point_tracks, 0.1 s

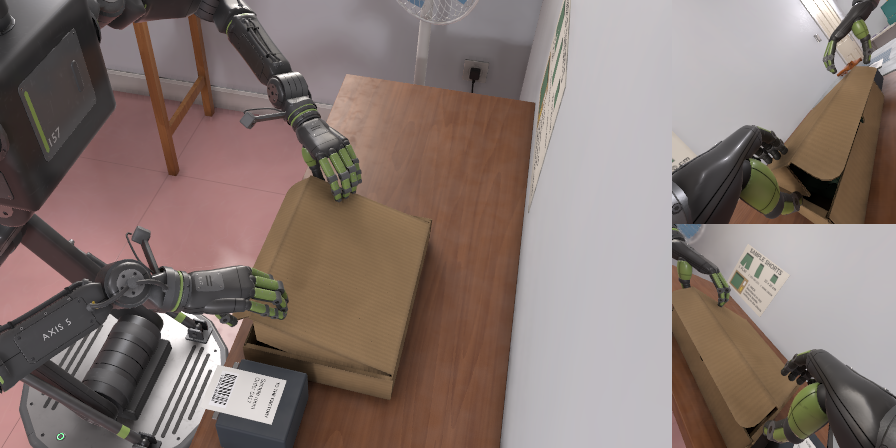R -128 133 1101, 38 55 75, 89 -43 -13, 67, tips 15 6 125, 21 88 125, 4 88 125, -13 89 122, -27 90 109. L -8 -62 1336, 29 91 30, -42 -16 89, 56, tips 15 -11 124, 21 -82 125, 4 -82 125, -12 -83 122, -28 -85 109. Base. Camera 1041, 0 -68 -73
0: (214.8, 269.7, 1.012)
1: (229.0, 319.3, 1.107)
2: (277.9, 296.0, 1.096)
3: (0.015, 0.006, 0.125)
4: (0.021, 0.088, 0.125)
5: (0.004, 0.088, 0.125)
6: (-0.013, 0.089, 0.122)
7: (-0.027, 0.090, 0.109)
10: (312.0, 130.4, 1.300)
11: (322.6, 188.0, 1.370)
12: (339.1, 192.7, 1.302)
13: (0.015, -0.011, 0.124)
14: (0.021, -0.082, 0.125)
15: (0.004, -0.082, 0.125)
16: (-0.012, -0.083, 0.122)
17: (-0.028, -0.085, 0.109)
base: (0.000, 0.000, 0.000)

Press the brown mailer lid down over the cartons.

0: (217.1, 256.3, 1.025)
1: (226.2, 307.9, 1.119)
2: (277.5, 290.8, 1.104)
3: (0.015, 0.005, 0.124)
4: (0.021, 0.089, 0.125)
5: (0.004, 0.089, 0.125)
7: (-0.027, 0.091, 0.109)
10: (312.1, 130.5, 1.300)
11: (322.9, 188.1, 1.369)
12: (339.0, 192.7, 1.303)
13: (0.015, -0.012, 0.124)
14: (0.021, -0.079, 0.125)
